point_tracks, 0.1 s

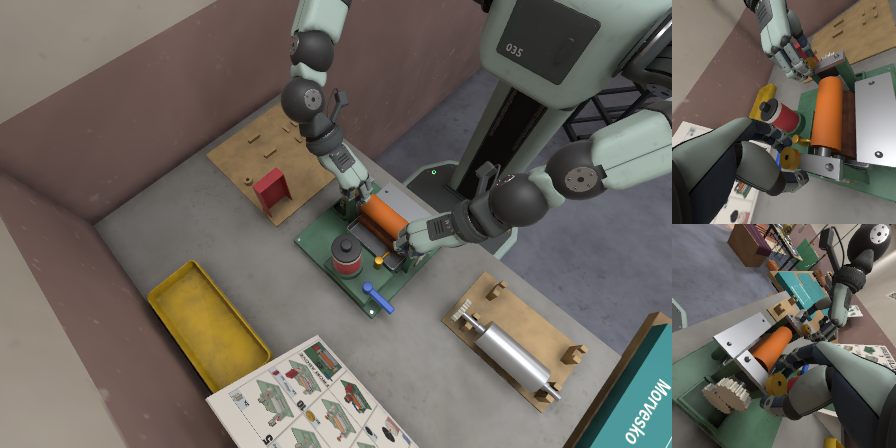R 31 -68 659, 4 42 90, 70 63 -32, 36, tips 12 15 104, 20 64 106, 5 63 105, -8 34 54. L 150 39 603, 4 43 90, 100 -7 -2, 36, tips 13 -15 105, 20 -64 105, 5 -63 105, -8 -34 55. Base. Camera 715, -5 -43 -90
0: (351.3, 151.1, 0.550)
1: (340.8, 180.3, 0.668)
2: (361.0, 197.2, 0.650)
3: (0.012, 0.015, 0.104)
4: (0.020, 0.064, 0.106)
5: (0.005, 0.063, 0.105)
6: (-0.008, 0.034, 0.054)
10: (432.8, 215.0, 0.494)
11: (433.5, 243.5, 0.602)
12: (402.7, 245.7, 0.603)
13: (0.013, -0.015, 0.105)
14: (0.020, -0.064, 0.105)
15: (0.005, -0.063, 0.105)
16: (-0.008, -0.034, 0.055)
base: (0.000, 0.000, 0.000)

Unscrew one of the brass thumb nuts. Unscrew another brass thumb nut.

0: (350.4, 150.7, 0.550)
1: (345.7, 177.4, 0.670)
2: (354.5, 200.3, 0.647)
3: (0.013, 0.015, 0.105)
6: (-0.008, 0.034, 0.055)
10: (432.3, 215.5, 0.493)
11: (432.6, 250.9, 0.596)
12: (403.2, 239.2, 0.608)
16: (-0.008, -0.033, 0.055)
